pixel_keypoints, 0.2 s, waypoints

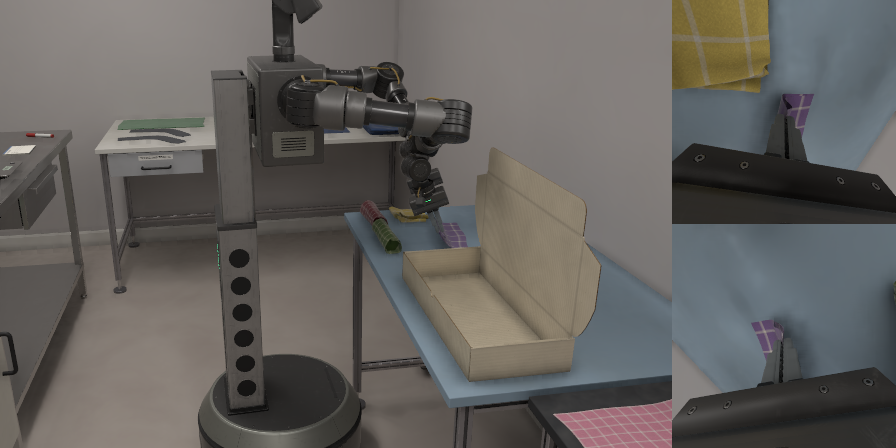R 316 12 2058, 38 86 35, -92 34 19, 2. L 331 -56 2257, 37 90 22, 92 -34 -18, 2. Base. Camera 776, -1 -94 -34

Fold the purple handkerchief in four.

R583460501601509500591513501 L583431501599478500590482501 B500500500
